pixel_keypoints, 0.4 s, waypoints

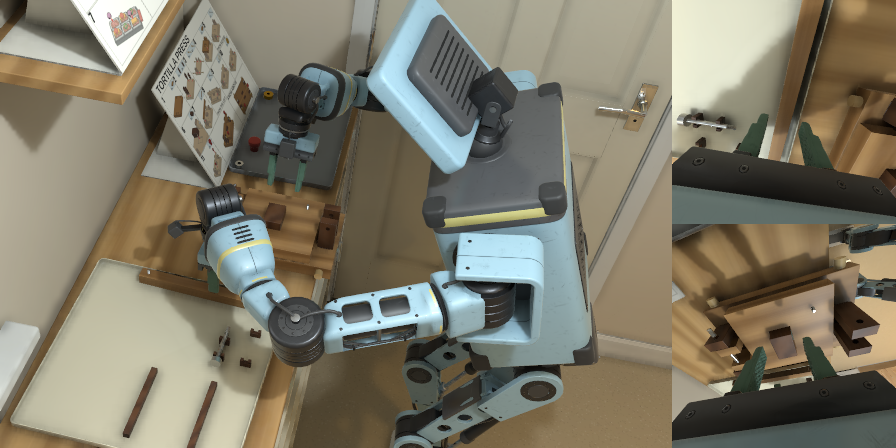R -113 -92 1835, -18 87 46, 97 24 -8, 52. L -243 110 1708, -10 70 70, 24 -67 71, 44. Base. Camera 1380, 10 -70 -71

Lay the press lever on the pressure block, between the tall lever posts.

R488286538461356527490370523 L382519503387563502377596502 B500500500
